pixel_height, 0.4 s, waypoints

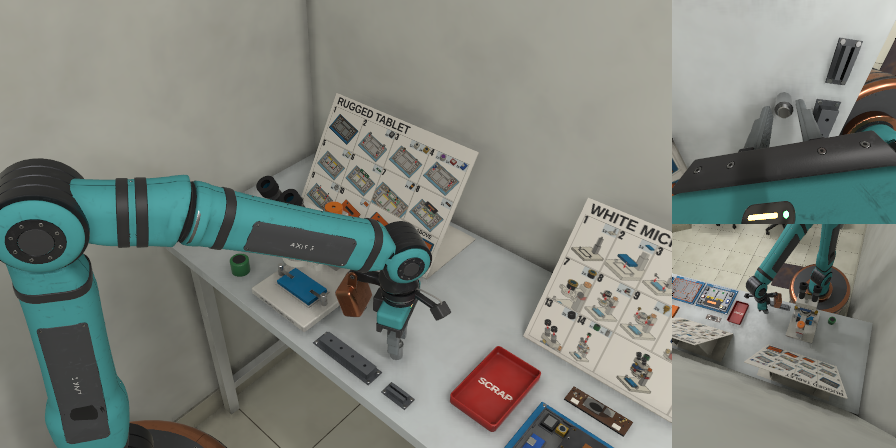R 90 890 760, 0 100 0, -41 0 -91, 33. Base. Camera 934, -2 62 78, 100 3 0

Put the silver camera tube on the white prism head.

R396343033500500501500 B500500500
